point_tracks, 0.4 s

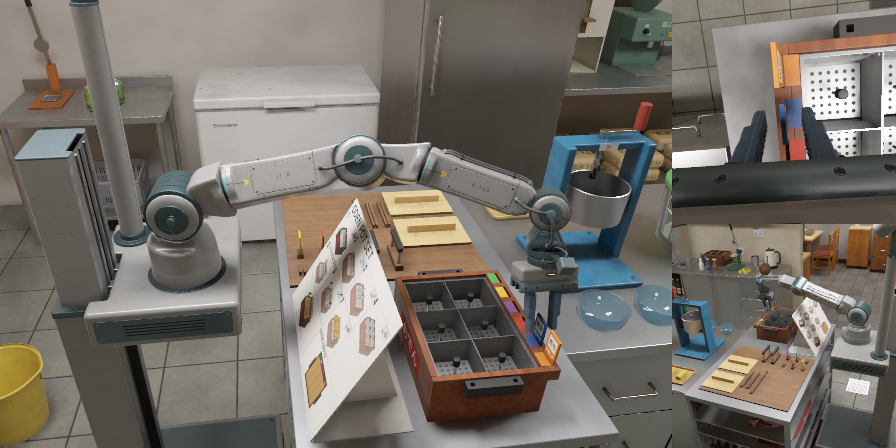R 392 189 1053, 3 97 25, -99 6 -11, 34. Base. Camera 859, 1 -85 -52
0: (544.1, 262.3, 1.023)
1: (553.4, 320.8, 1.057)
2: (526.5, 323.1, 1.050)
base: (0.000, 0.000, 0.000)

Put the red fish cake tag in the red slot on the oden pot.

0: (545.4, 254.9, 1.016)
1: (554.8, 314.1, 1.049)
2: (527.7, 316.3, 1.042)
